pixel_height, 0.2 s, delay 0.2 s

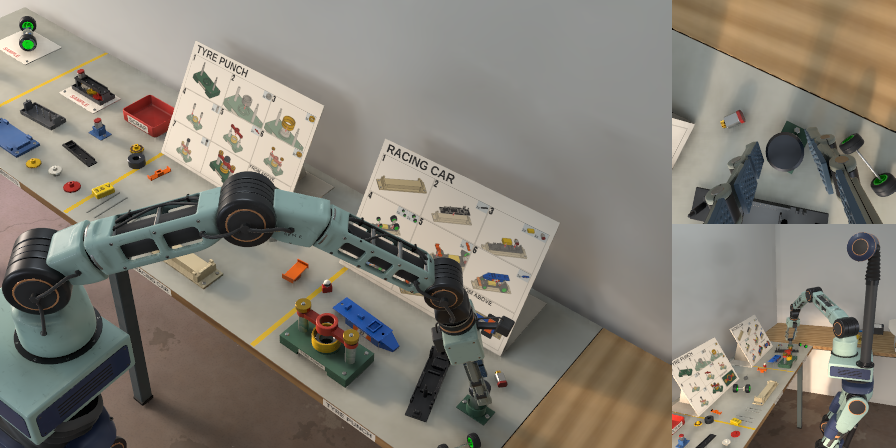R 294 1329 1041, 34 94 1, 1 1 -100, 50. Base. Camera 1414, 1 67 74, 100 -2 0

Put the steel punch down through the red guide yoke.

R480382083500500500478 B500500500
